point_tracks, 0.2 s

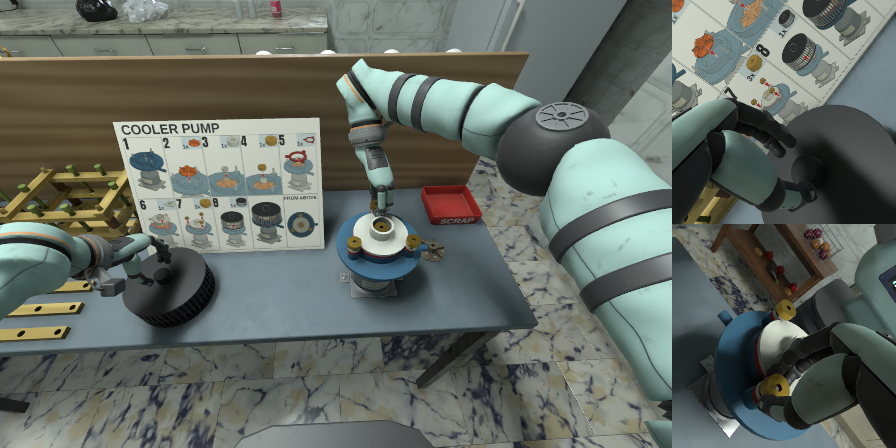R 79 -39 529, 0 65 76, 23 74 -63, 15, tips 14 26 104, 21 53 105, 5 55 105. L -344 87 519, 0 65 76, -12 75 -65, 36, tips 13 -15 105, 20 -63 106, 5 -63 105. Base. Head -2 41. Camera 551, 1 -65 -76
0: (384.4, 150.2, 0.437)
1: (372.8, 196.6, 0.540)
2: (378.7, 209.3, 0.517)
3: (0.014, 0.026, 0.104)
4: (0.021, 0.053, 0.105)
5: (0.005, 0.055, 0.105)
10: (117.1, 228.1, 0.428)
11: (146.7, 281.3, 0.501)
12: (162.9, 256.2, 0.537)
13: (0.013, -0.015, 0.105)
14: (0.020, -0.063, 0.106)
15: (0.005, -0.063, 0.105)
base: (0.000, 0.000, 0.000)
head: (-0.041, 0.717)

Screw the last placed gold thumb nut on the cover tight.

0: (384.5, 150.5, 0.437)
1: (376.1, 199.5, 0.535)
2: (374.7, 206.8, 0.522)
3: (0.014, 0.047, 0.095)
4: (0.018, 0.040, 0.101)
5: (0.005, 0.042, 0.100)
10: (117.0, 228.1, 0.429)
11: (146.6, 281.3, 0.501)
12: (162.8, 256.3, 0.537)
15: (0.005, -0.064, 0.105)
